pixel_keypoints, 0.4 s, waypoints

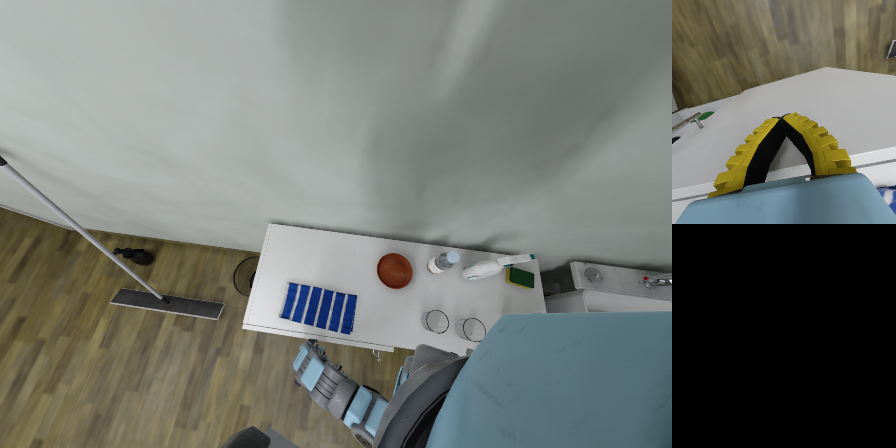R -88 496 939, 0 36 93, -99 -13 5, 0. Base. Head -62 69. Camera 1844, 0 -36 -93

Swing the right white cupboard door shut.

R469715463475707468469705468 B500500500
